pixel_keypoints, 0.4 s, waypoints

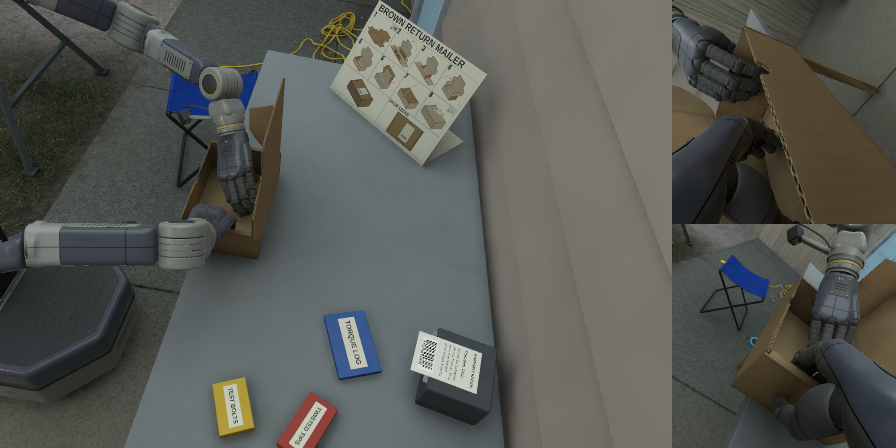R -255 37 965, -13 51 85, 12 -85 52, 10, tips 16 46 120, 21 71 125, 4 71 124, -12 72 121, -27 73 109. L -197 -66 1086, 31 65 69, 10 -75 66, 89, tips 8 5 124, 16 -100 124, 4 -98 125, -12 -98 122, -28 -99 105. Base. Camera 1663, 15 -61 -77

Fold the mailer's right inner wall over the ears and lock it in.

R367473519370539509372526505t503520489i500484496m500493498r500496500l500498500 L385400510414436508404485513t507499501i505504502m500500500r500500500l500501500 B500500500
